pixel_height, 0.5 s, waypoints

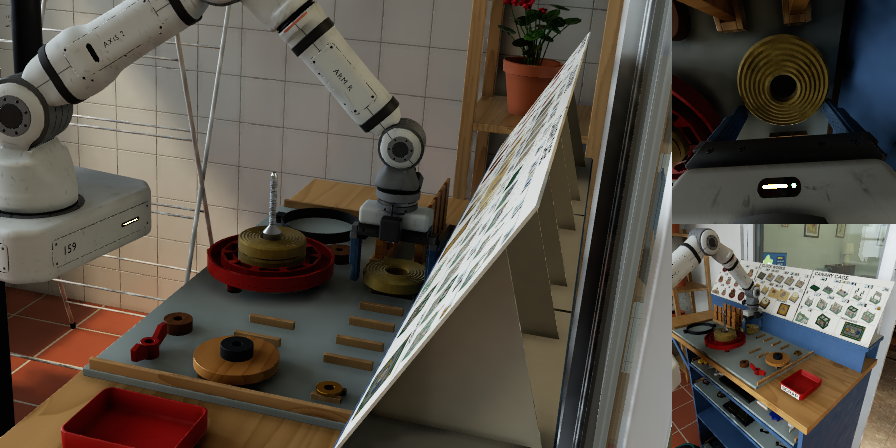R 122 560 1350, 0 100 0, 96 0 -29, 110. Base. Camera 604, 2 33 94, 100 -6 0

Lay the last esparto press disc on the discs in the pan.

R392275043500500500500 B500500500
